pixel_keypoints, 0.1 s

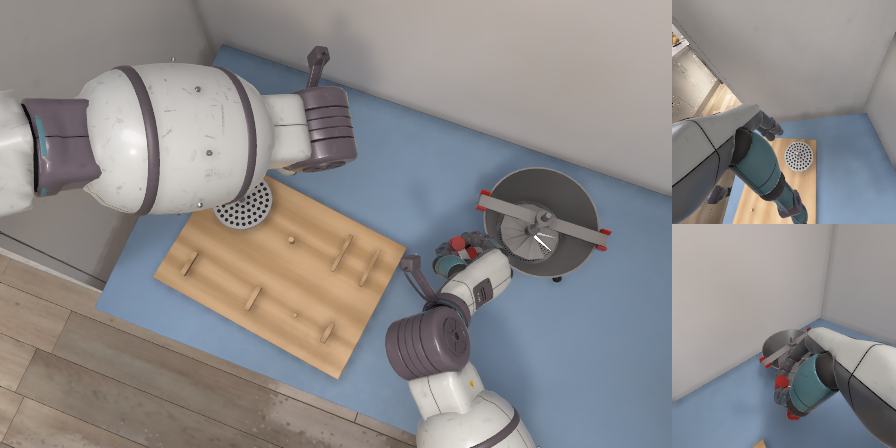R 196 39 987, -13 -31 94, 97 -22 7, 5, tips 23 42 152, 32 77 155, 9 56 79. L -97 -103 928, 18 7 98, 98 -7 -17, 119, tips 21 14 152, 30 -130 154, 6 -130 154. Base. Camera 1156, 0 -27 -96

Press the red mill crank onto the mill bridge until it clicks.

R676558493648515495659514494t505529488i497468485m500500500 L411373500 B500500500
